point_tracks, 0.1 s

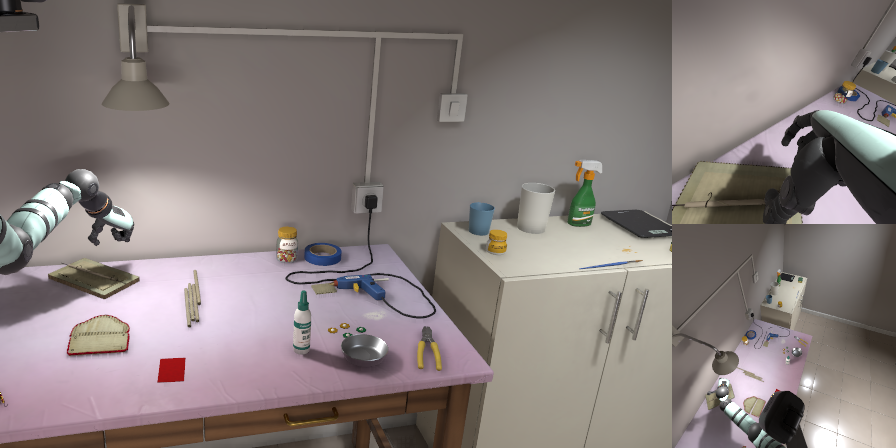R -598 44 1758, -34 78 53, 73 -13 67, 39, tips 15 9 118, 24 82 116, 5 44 74, -11 40 66, -27 38 59. Base. Camera 860, 6 -92 -38
0: (117.6, 204.0, 1.694)
1: (99.1, 241.4, 1.738)
2: (120.4, 238.1, 1.777)
3: (0.015, 0.009, 0.118)
4: (0.024, 0.082, 0.116)
5: (0.005, 0.044, 0.074)
6: (-0.011, 0.040, 0.066)
7: (-0.027, 0.038, 0.059)
base: (0.000, 0.000, 0.000)

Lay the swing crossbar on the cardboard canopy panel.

0: (130.8, 196.6, 1.678)
1: (109.9, 234.3, 1.721)
2: (136.3, 230.9, 1.766)
3: (0.015, -0.002, 0.124)
4: (0.024, 0.090, 0.126)
6: (-0.011, 0.040, 0.065)
